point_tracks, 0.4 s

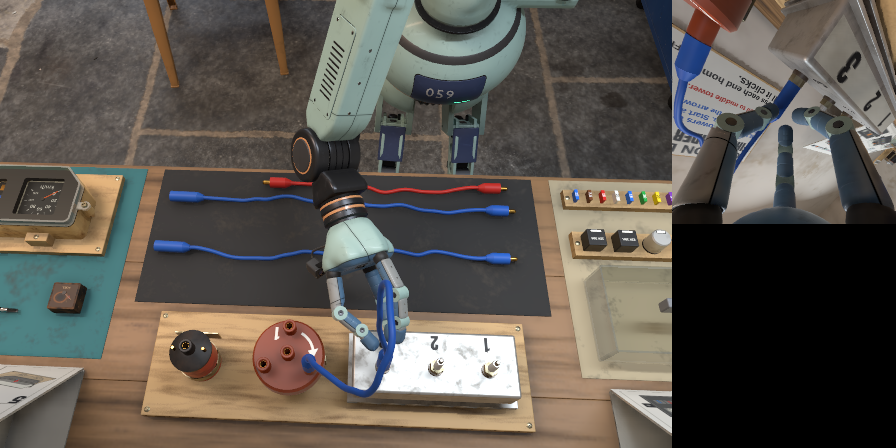R 59 139 662, 29 93 -21, 94 -24 23, 19, tips 0 -15 149, 10 13 147, -16 12 149. Base. Camera 772, -1 -46 -89
0: (353.0, 243.4, 0.687)
1: (367.2, 337.4, 0.657)
2: (395.4, 328.5, 0.666)
3: (0.000, -0.015, 0.149)
4: (0.010, 0.013, 0.147)
5: (-0.016, 0.012, 0.149)
base: (0.000, 0.000, 0.000)

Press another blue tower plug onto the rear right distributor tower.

0: (362.3, 197.3, 0.688)
1: (386.5, 289.0, 0.661)
2: (415.2, 273.3, 0.697)
3: (0.000, -0.027, 0.147)
4: (0.022, 0.015, 0.146)
5: (-0.023, 0.014, 0.147)
